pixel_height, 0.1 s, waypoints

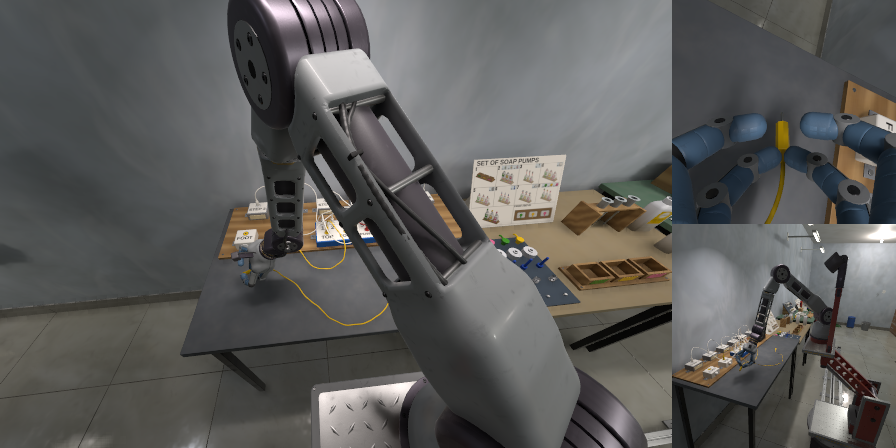R -276 591 394, -63 77 9, -35 -39 85, 22, tips 18 -19 131, 18 19 130, -18 7 144, -18 -10 144. Base. Head -6 45. Camera 692, 0 70 71, 100 0 0

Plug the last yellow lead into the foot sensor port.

R246257113520494483499t500500500i500500500m500484492r500517491 B500500500 E496499
